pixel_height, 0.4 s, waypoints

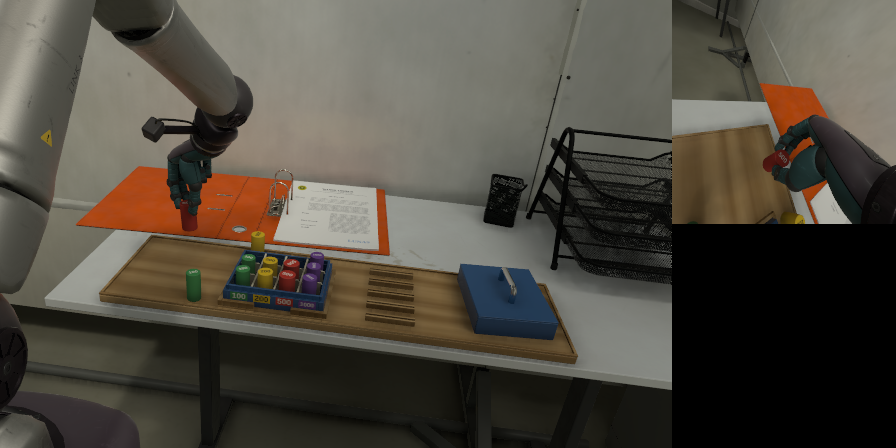R -225 411 875, 0 100 1, -63 0 78, 20, tips 14 28 124, 24 63 126, 6 64 125, -10 40 59, -21 39 53. Base. Camera 538, 4 44 90, 100 -8 0

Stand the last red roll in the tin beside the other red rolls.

R245211130500500500485t503515496i498491497m500495498r499502498l500500499 B500500500
